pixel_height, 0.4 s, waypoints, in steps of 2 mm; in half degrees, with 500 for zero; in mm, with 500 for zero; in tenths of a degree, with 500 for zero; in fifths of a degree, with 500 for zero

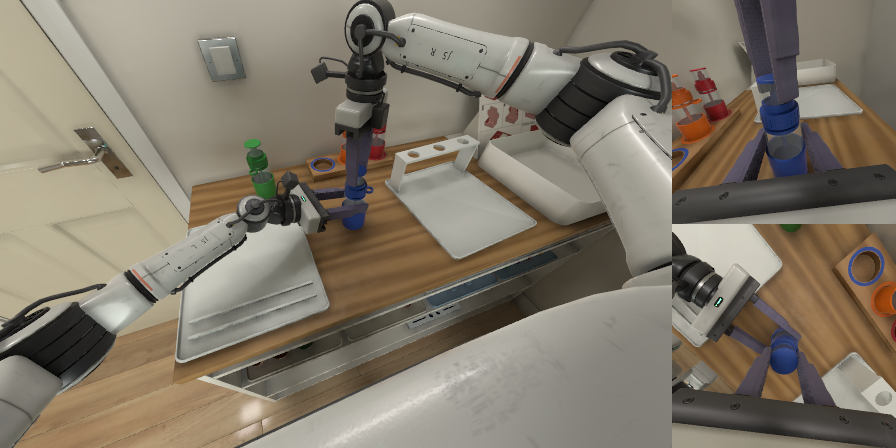R 49 314 430, -1 100 0, 49 1 87, 42. L 51 395 431, 85 27 46, 48 0 -88, 57. Base. Head -20 49. Camera 1341, 0 75 66, 100 0 0

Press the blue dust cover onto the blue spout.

R356179506499500500490 L355199473500500500490 B500500500
